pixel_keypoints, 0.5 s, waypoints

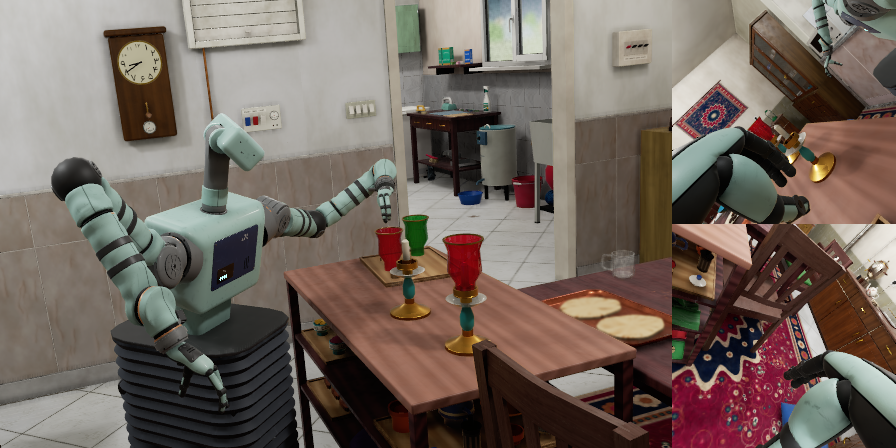R -253 331 1321, 1 96 28, 89 12 -45, 81, tips 13 -10 103, 18 89 104, 3 90 105. L 154 -19 2155, 9 97 -22, 3 22 98, 21, tips 13 -23 105, 18 -56 105, 3 -57 105. Base. Camera 683, -9 -97 -23

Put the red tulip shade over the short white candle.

R363672500 L532446568542497557544490564t500500500i500501500m500500500 B500500500
